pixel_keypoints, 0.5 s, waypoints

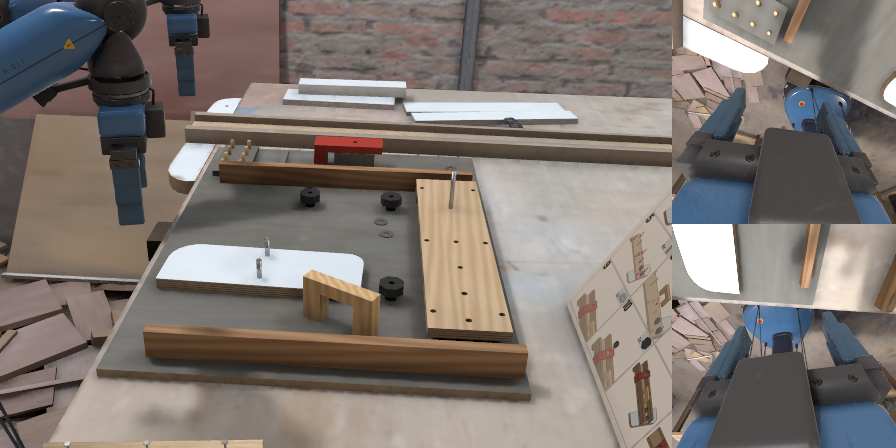R -248 -35 923, -2 89 46, 19 45 -87, 94. L -268 -258 1353, -2 89 46, 19 45 -87, 94. Base. Camera 1411, 2 -89 -46

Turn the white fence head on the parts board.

R289316502301428502298487502 L347184502352300502351273502 B547549435
